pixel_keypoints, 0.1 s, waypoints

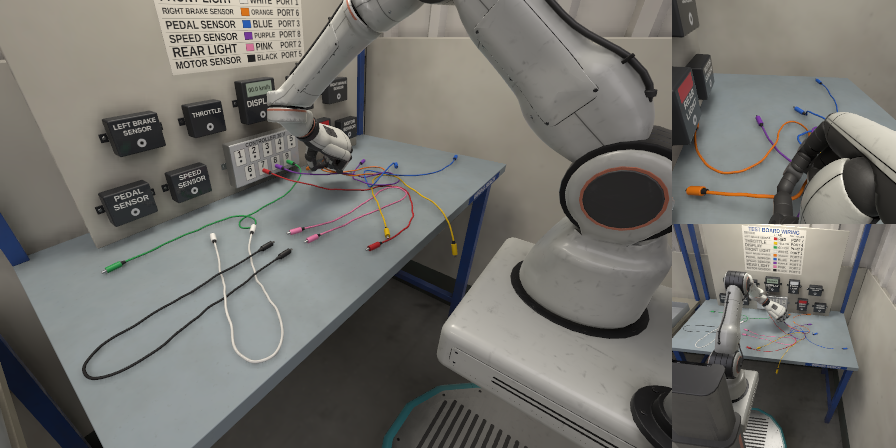R -34 -168 996, -16 54 83, 92 -23 32, 0, tips 25 56 155, 27 73 157, 9 64 89, -14 61 79, -31 60 72. Base. Camera 422, -2 -86 -52

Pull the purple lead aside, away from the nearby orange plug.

R500377483489423480498420485t502517491i504483490m500500500r499500500l501500501 B500500500
